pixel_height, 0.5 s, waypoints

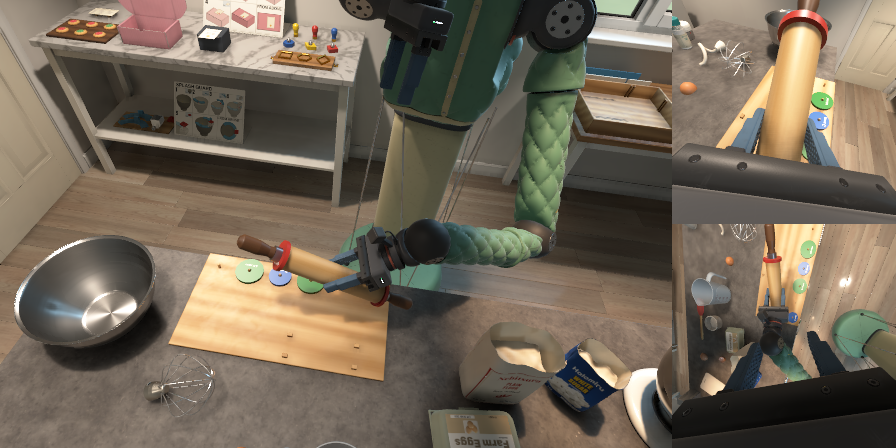R 112 311 565, -16 96 -22, -28 17 94, 60. L 24 668 446, -88 47 -10, -5 11 99, 49. Camera 824, 4 75 66, 100 -5 0

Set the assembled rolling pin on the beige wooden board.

R385078510495460511500 L309287115507513458490
